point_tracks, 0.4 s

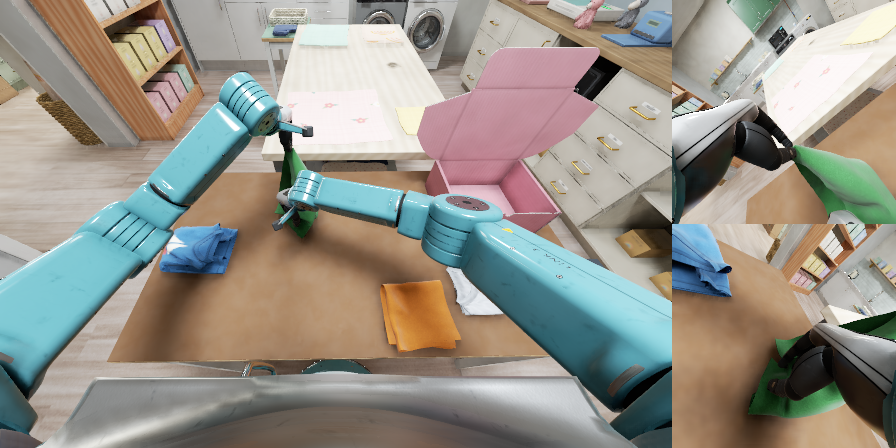R -129 -15 664, 0 58 81, -58 -66 48, 13, tips 15 27 125, 16 66 125, 6 44 74. L -120 -200 572, 0 41 91, 1 91 -41, 0, tips 16 -40 123, 16 -54 124, 7 -45 63. Base. Head 0 54. Camera 1365, 0 -58 -81
0: (284.1, 189.3, 0.566)
1: (294.2, 221.5, 0.656)
2: (288.8, 214.4, 0.672)
3: (0.015, 0.027, 0.125)
4: (0.016, 0.066, 0.125)
5: (0.006, 0.044, 0.074)
10: (276.9, 102.2, 0.462)
11: (287.6, 147.7, 0.568)
12: (288.2, 141.7, 0.576)
13: (0.016, -0.040, 0.123)
14: (0.016, -0.054, 0.124)
15: (0.007, -0.045, 0.063)
base: (0.000, 0.000, 0.000)
head: (-0.002, 0.949)

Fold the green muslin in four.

0: (283.7, 190.5, 0.574)
1: (293.6, 222.1, 0.664)
2: (289.0, 214.6, 0.680)
3: (0.015, 0.028, 0.125)
4: (0.015, 0.066, 0.125)
10: (277.0, 102.3, 0.463)
11: (287.6, 147.7, 0.568)
12: (288.2, 141.7, 0.576)
13: (0.017, -0.053, 0.118)
14: (0.019, -0.042, 0.119)
